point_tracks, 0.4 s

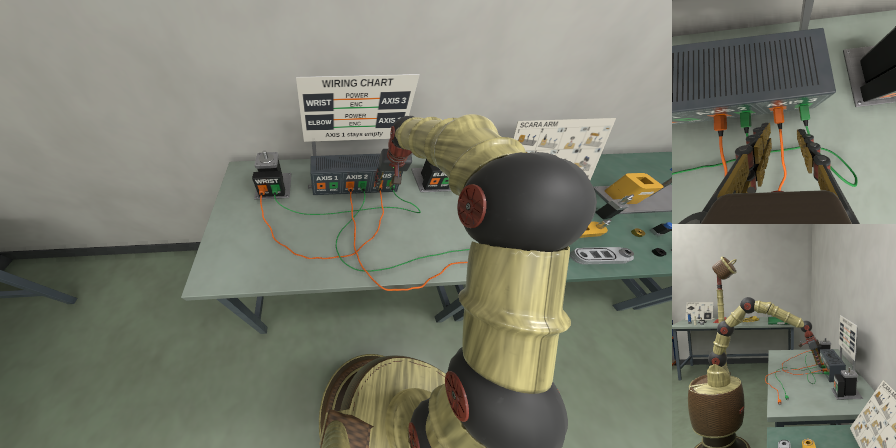R 188 -158 856, 0 30 95, 100 2 -1, 42. Camera 702, 0 -60 -80
0: (391.8, 164.4, 0.741)
1: (376.2, 181.5, 0.856)
2: (392.4, 181.8, 0.855)

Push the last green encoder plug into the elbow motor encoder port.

0: (405.4, 161.7, 0.689)
1: (390.8, 178.8, 0.808)
2: (408.2, 182.3, 0.796)
